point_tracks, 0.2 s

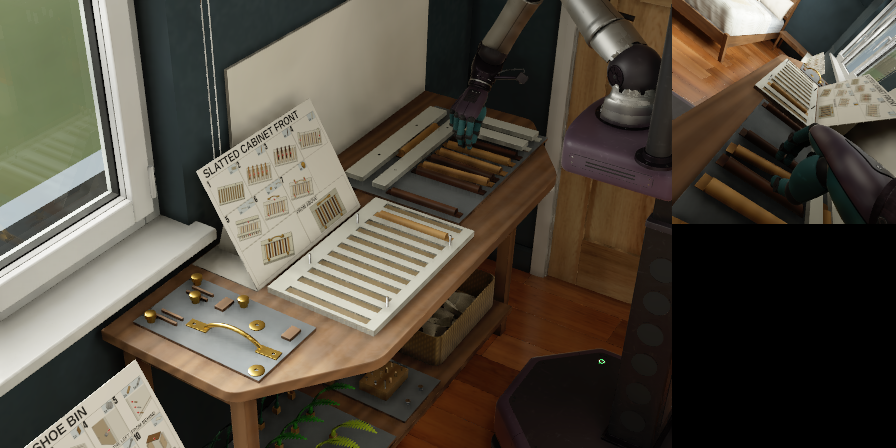R 346 -213 2638, -1 85 52, -57 42 -71, 22, tips 15 28 125, 24 65 125, 6 65 125, -10 40 66, -22 39 60. Base. Camera 1382, -1 -83 -55
0: (473.1, 97.9, 2.575)
1: (473.0, 137.5, 2.653)
2: (465.3, 143.5, 2.623)
3: (0.015, 0.028, 0.125)
4: (0.024, 0.065, 0.125)
5: (0.006, 0.065, 0.125)
6: (-0.010, 0.040, 0.066)
7: (-0.022, 0.039, 0.060)
base: (0.000, 0.000, 0.000)

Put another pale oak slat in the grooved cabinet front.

0: (479.9, 88.2, 2.625)
1: (479.7, 127.3, 2.703)
2: (472.3, 133.1, 2.673)
7: (-0.021, 0.039, 0.059)
